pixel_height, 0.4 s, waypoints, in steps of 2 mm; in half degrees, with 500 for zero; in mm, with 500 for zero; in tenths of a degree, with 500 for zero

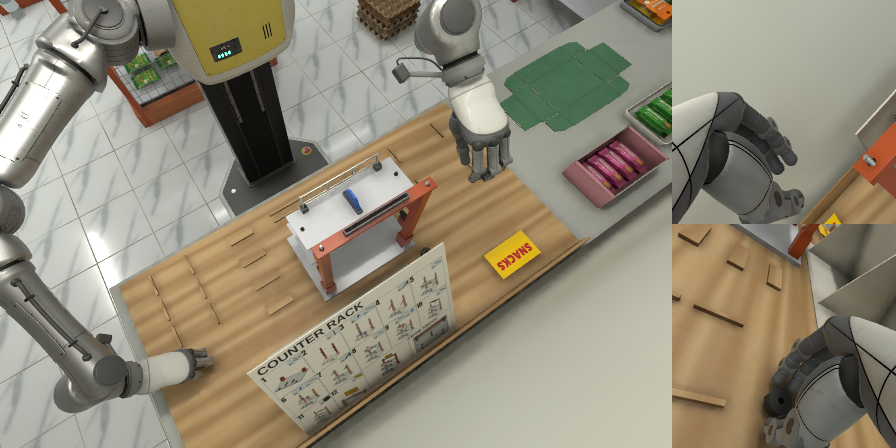R -357 890 19, 0 100 0, 97 0 25, 32, tips 15 26 134, 25 75 135, 6 75 135, -11 43 71. L 226 549 334, 23 95 -20, -32 27 91, 24, tips 15 -30 134, 25 -70 135, 7 -70 136, -12 -71 132. Base. Camera 1701, -2 92 38, 100 2 0

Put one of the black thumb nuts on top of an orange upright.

R190362406500500500490t500504500i500494500m500494500r500500500 L471165576t500500500i500500500m500500500 B500501500
